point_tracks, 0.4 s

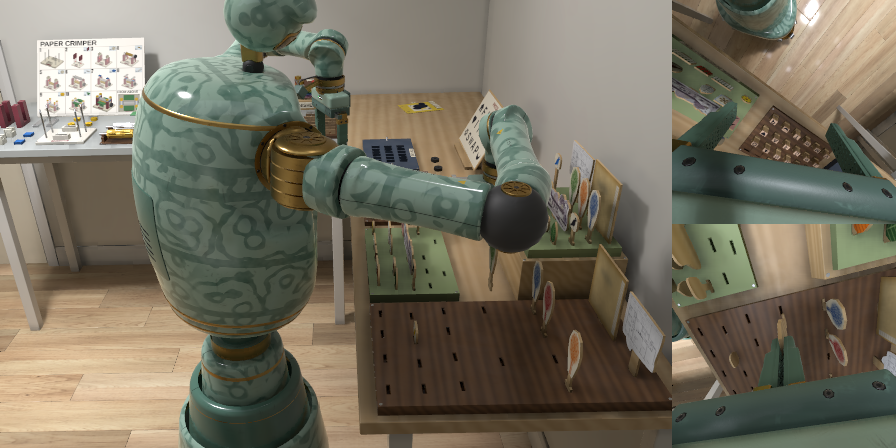R 294 26 1185, 3 89 46, 100 -2 -2, 3. L -11 -196 1501, 2 88 47, -42 -42 81, 110. Base. Camera 748, -2 -88 -47
0: (499.8, 177.8, 1.129)
1: (487.6, 237.4, 1.185)
2: (499.9, 237.1, 1.185)
10: (328.8, 89.3, 1.445)
11: (319.3, 131.1, 1.553)
12: (342.1, 148.4, 1.448)
base: (0.000, 0.000, 0.000)

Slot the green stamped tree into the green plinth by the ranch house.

0: (464.6, 164.4, 1.218)
1: (455.4, 220.3, 1.275)
2: (465.5, 220.1, 1.274)
10: (328.7, 89.3, 1.445)
11: (319.3, 131.1, 1.554)
12: (342.0, 148.3, 1.449)
